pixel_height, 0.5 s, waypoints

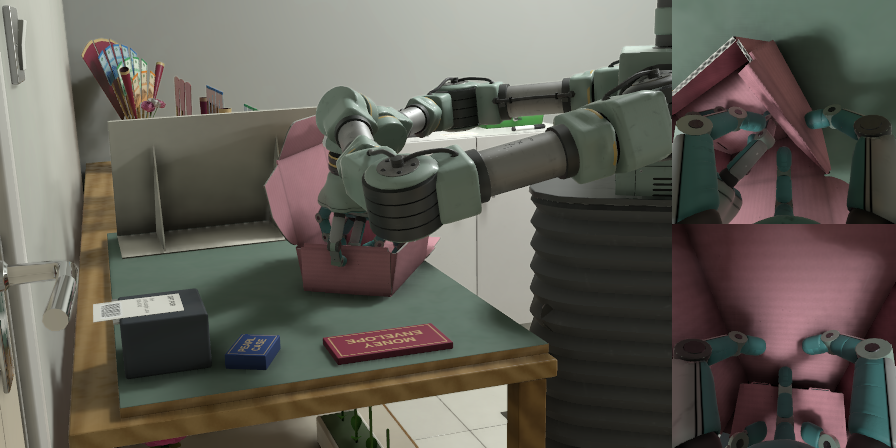R 26 413 1416, -17 98 -14, 64 0 -77, 48, tips 0 -30 133, 27 15 133, -30 19 147. L 5 366 1346, -3 98 20, -35 18 -92, 46, tips 0 33 135, 26 -15 133, -26 -15 133. Base. Camera 439, -1 23 97, 100 4 0

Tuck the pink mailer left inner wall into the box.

R362278011506499497513t500500500i500500500m481507500 L337239104484530510495t500494496i500500500m499499500 B500500500
